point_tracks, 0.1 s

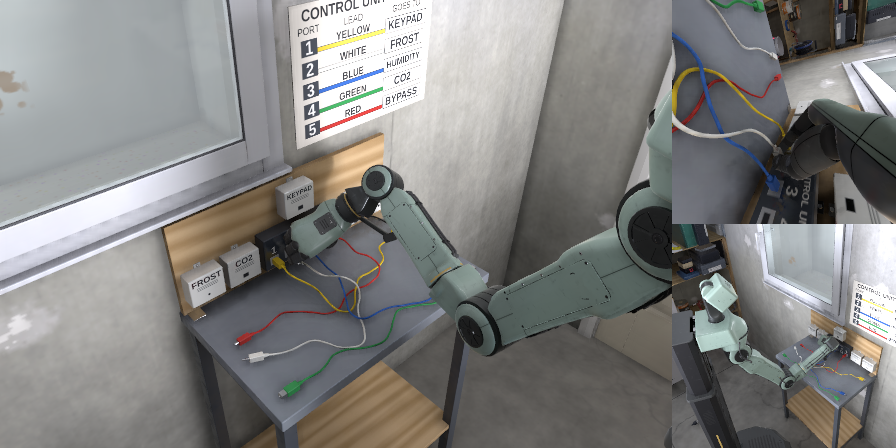R -84 70 1230, -43 37 82, -73 40 -56, 0, tips 21 44 149, 21 71 151, 8 54 75, -13 52 67. Base. Camera 834, -1 -82 -58
0: (319.2, 235.9, 1.131)
1: (300.8, 252.7, 1.236)
2: (293.9, 256.5, 1.225)
3: (0.021, 0.044, 0.149)
4: (0.021, 0.071, 0.151)
5: (0.008, 0.054, 0.075)
6: (-0.013, 0.052, 0.067)
base: (0.000, 0.000, 0.000)

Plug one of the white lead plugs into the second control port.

0: (317.9, 234.5, 1.134)
1: (299.6, 251.2, 1.239)
2: (292.7, 255.0, 1.228)
3: (0.021, 0.052, 0.147)
4: (0.023, 0.063, 0.148)
5: (0.008, 0.054, 0.076)
